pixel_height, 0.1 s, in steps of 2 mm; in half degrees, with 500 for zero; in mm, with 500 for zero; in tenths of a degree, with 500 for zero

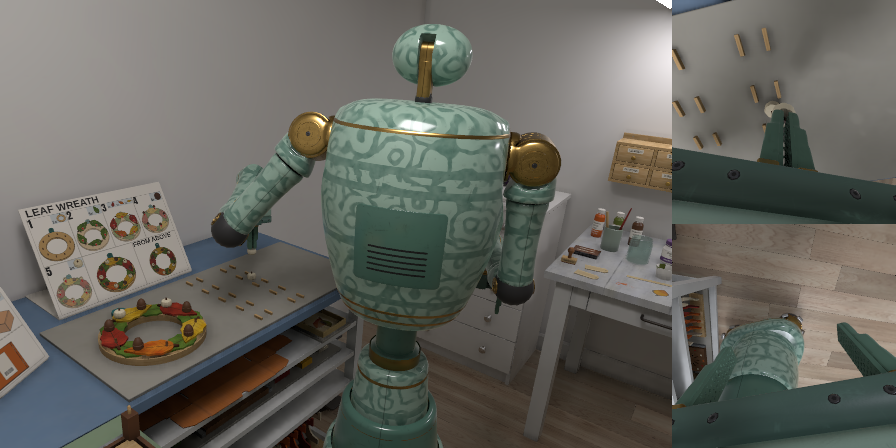R 467 741 1420, 0 100 0, 97 0 -26, 110. L -225 618 1513, 1 100 1, 88 -1 47, 4. Base. Camera 1530, 2 33 94, 100 -6 0

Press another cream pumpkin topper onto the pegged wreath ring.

R475305394500500500500 L236249455499500500497 B500500500
